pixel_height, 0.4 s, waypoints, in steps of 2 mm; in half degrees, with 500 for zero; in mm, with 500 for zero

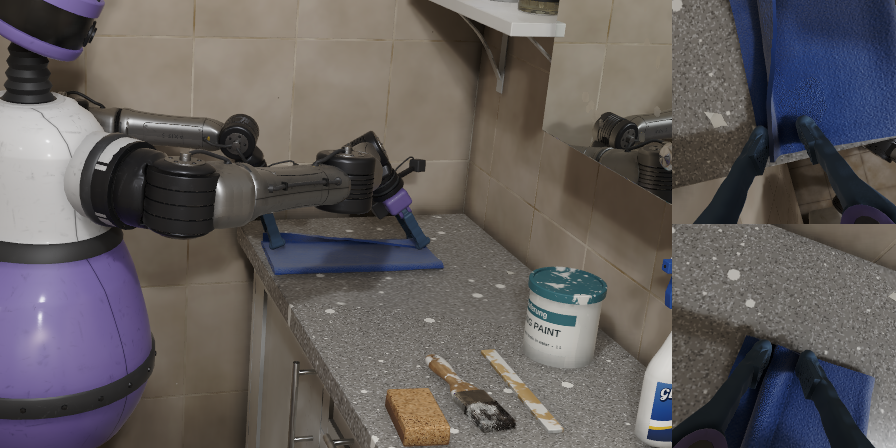R 208 736 2040, 55 81 20, 34 0 -94, 28. L -67 737 1991, 34 94 9, 27 0 -96, 28. Camera 1674, 2 33 94, 100 -7 0

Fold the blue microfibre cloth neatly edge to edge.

R411214490500501501516 L275214489500500498517
